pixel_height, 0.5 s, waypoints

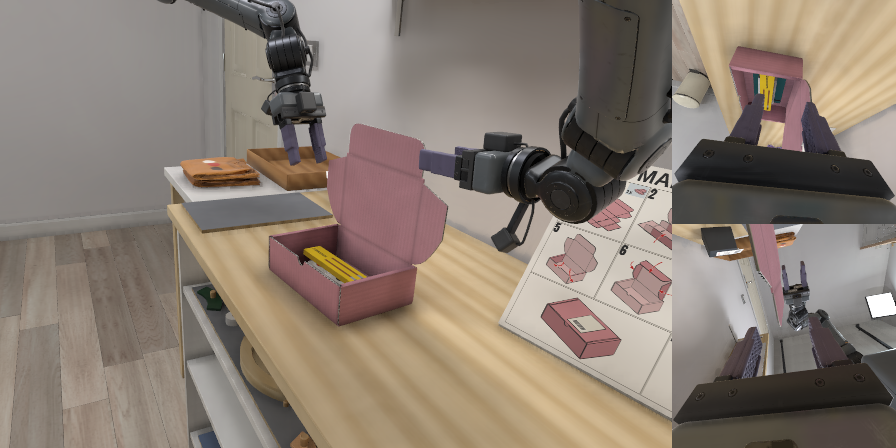R 167 147 712, -55 7 83, -83 0 -55, 60. L -43 211 960, 26 88 -39, 83 0 55, 48. Base. Camera 402, 2 34 94, 100 -6 0

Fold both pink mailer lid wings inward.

R444158255 L326143215497500498500 B500500500
